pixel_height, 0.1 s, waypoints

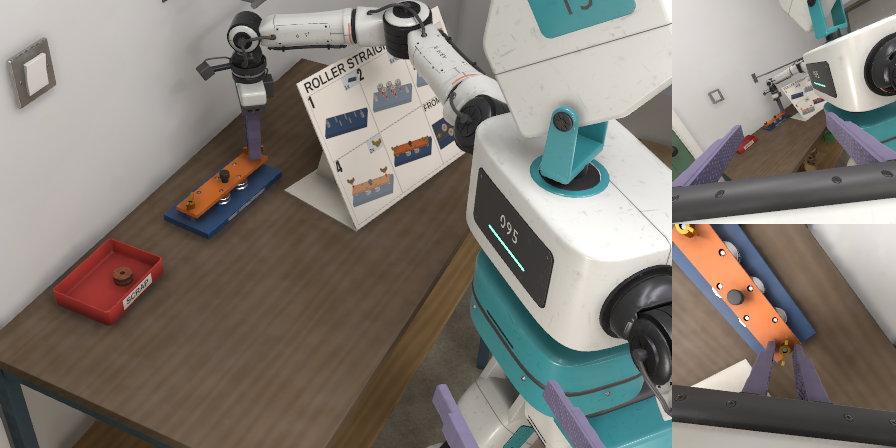R -160 1092 1581, 0 100 0, -20 0 98, 28. L 186 818 700, -27 7 96, 94 23 25, 128. Base. Camera 1157, 0 63 78, 100 0 0

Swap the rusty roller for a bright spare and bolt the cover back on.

R252149060500500500500 L498396339500500500500 B500500501
